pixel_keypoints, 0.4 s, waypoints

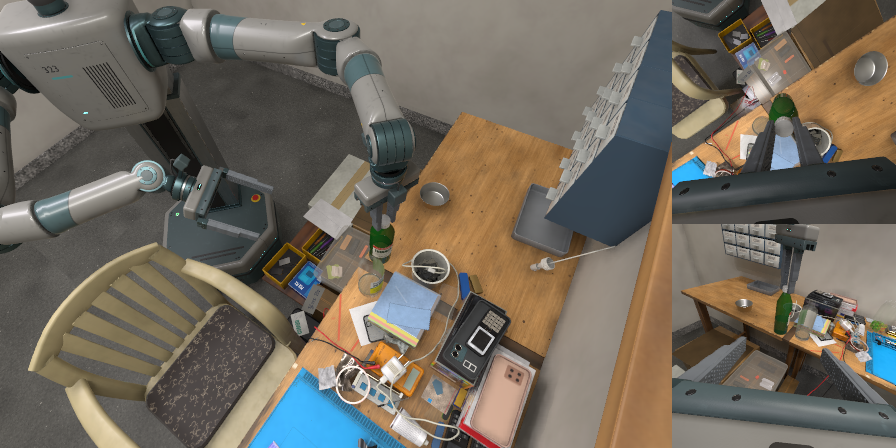R -186 -30 838, 93 30 23, -15 85 -50, 128. L 113 -8 800, 8 51 86, 85 -48 21, 30. Camera 884, -7 -51 -86

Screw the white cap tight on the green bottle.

R376456492 L549450502558485504535505500
